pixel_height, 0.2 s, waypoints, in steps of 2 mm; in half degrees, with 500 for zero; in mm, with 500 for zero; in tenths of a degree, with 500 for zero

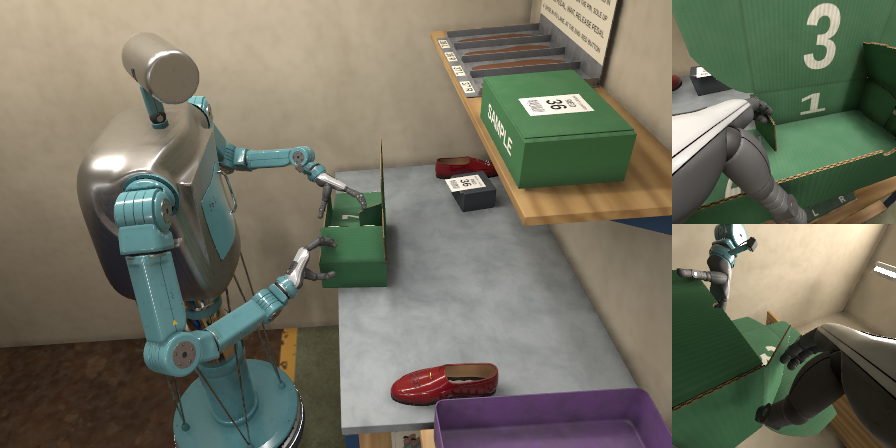R -91 938 1104, 87 31 39, 5 -83 56, 64, tips 15 7 125, 20 86 125, 4 87 125. L -73 977 1367, 0 77 -64, -100 2 1, 96, tips 0 11 120, 22 -131 105, 5 -128 109. Base. Camera 1901, -5 60 80, 100 8 0

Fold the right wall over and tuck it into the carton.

R331256481486490508499t500500500i502499500m500500500 L337214460499500503500t500499500i488501499m507502501 B500500500
